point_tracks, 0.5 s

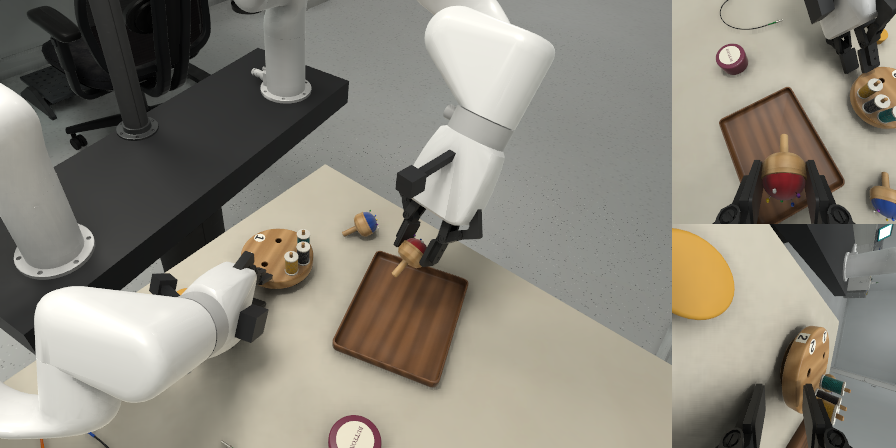R -116 95 734, 26 -12 96, 24 -95 -19, 35. L 114 22 697, -39 86 33, -65 -52 56, 39. Camera 626, 5 -71 -70
0: (210.4, 315.4, 0.619)
1: (248.1, 308.6, 0.739)
2: (256.3, 272.3, 0.729)
10: (462.8, 158.7, 0.657)
11: (404.3, 227.9, 0.713)
12: (436.8, 251.3, 0.681)

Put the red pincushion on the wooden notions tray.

0: (206.2, 311.7, 0.606)
1: (245.2, 305.3, 0.726)
2: (253.5, 268.4, 0.716)
10: (461.3, 166.8, 0.667)
11: (405.4, 236.2, 0.719)
12: (432.3, 255.8, 0.692)
